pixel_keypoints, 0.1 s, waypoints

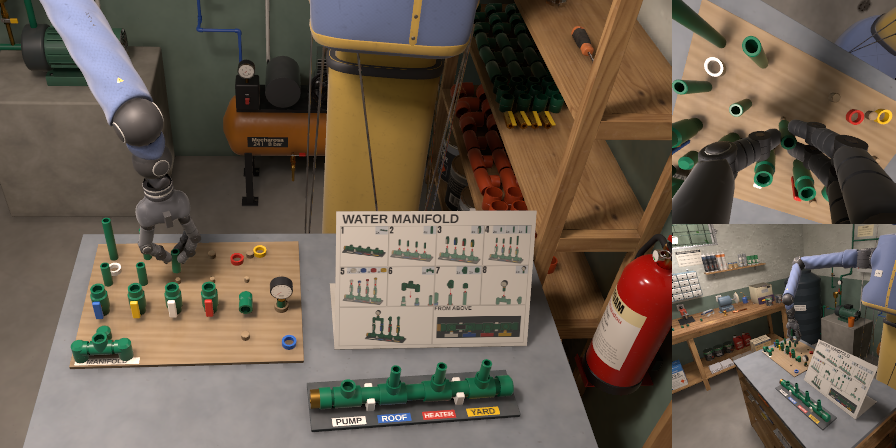R -360 65 1629, 0 73 69, 91 -29 31, 7, tips 0 -14 176, 15 14 177, -15 15 177. Base. Camera 2092, 5 -73 -68

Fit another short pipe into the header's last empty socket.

R327480496332541497341537496t500506497i500495498m500495498 B500500500
